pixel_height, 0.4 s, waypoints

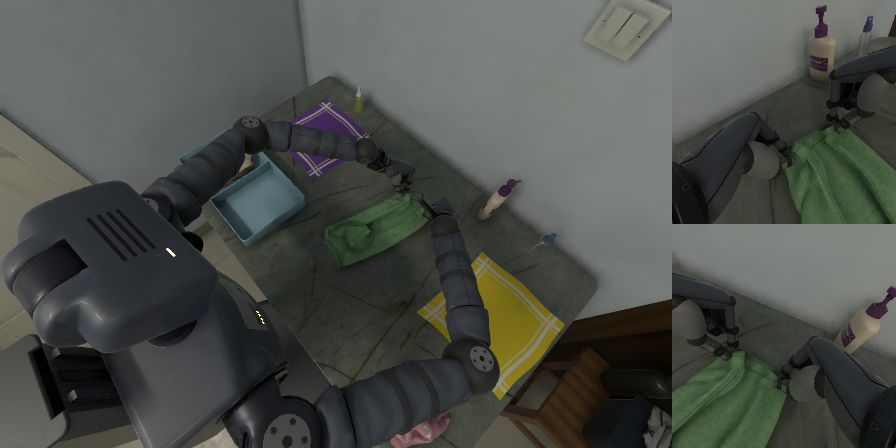R 270 842 449, -24 93 29, 72 -3 70, 0, tips 16 41 124, 16 53 126, 7 45 63, -10 43 56, -22 42 51. L 207 843 530, 20 92 -32, -88 3 -47, 0, tips 17 -39 124, 16 -52 126, 6 -45 63, -10 -43 56, -22 -42 51. Base. Camera 876, -2 90 44, 100 2 0

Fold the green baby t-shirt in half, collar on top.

R423210071503501496500t505542474i509457471m500499501r500500500l501499501 L400187069502501496500t505460476i510541472m500501501r500500500l500500500 B500500500
